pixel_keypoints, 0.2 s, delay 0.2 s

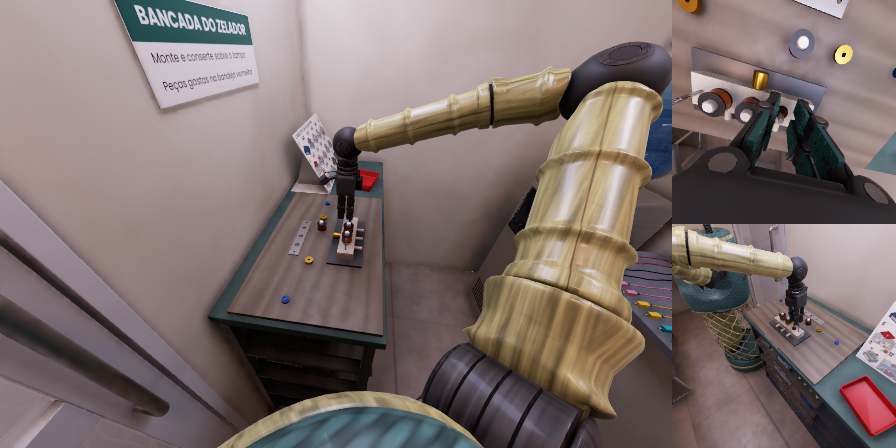R 34 -42 764, 0 79 62, 16 -61 78, 21. Head -34 38. Camera 545, 0 -79 -62

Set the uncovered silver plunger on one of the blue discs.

R510442517508492516510482515 E500500
